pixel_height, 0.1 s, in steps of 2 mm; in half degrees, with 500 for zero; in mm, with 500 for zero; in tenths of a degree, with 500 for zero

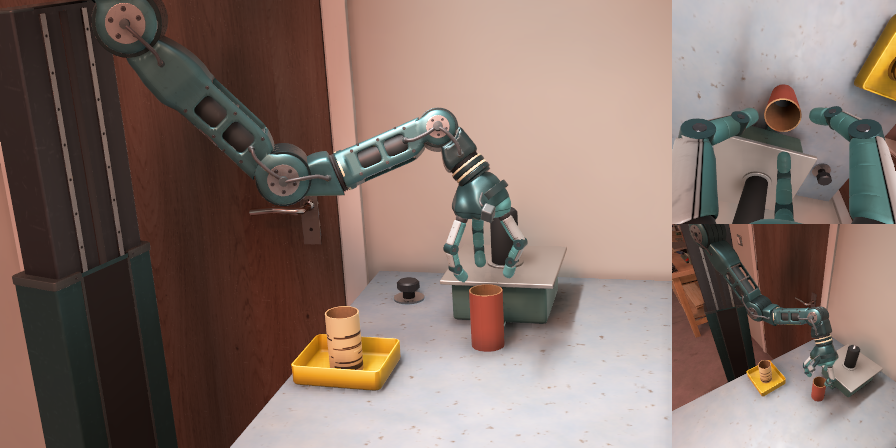R 201 550 1534, 0 100 0, -86 0 51, 69, tips 0 -43 152, 37 21 152, -37 21 152. Base. Camera 1570, -2 28 96, 100 8 0

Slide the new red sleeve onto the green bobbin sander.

R483270507500500500501t500500500i499500500m499500500 B500500500
